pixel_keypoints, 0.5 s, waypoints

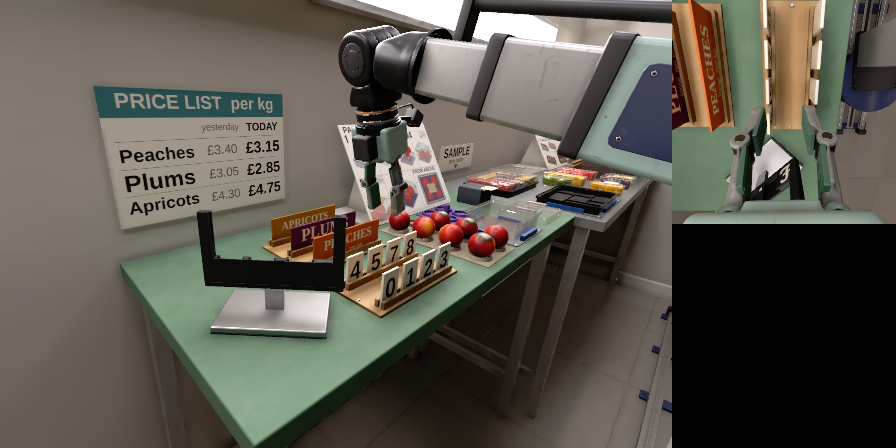R 85 -37 584, 16 86 49, 71 24 -66, 38. Base. Camera 321, 3 -94 -33

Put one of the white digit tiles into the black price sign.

R586429547575513544603527544 B500500500
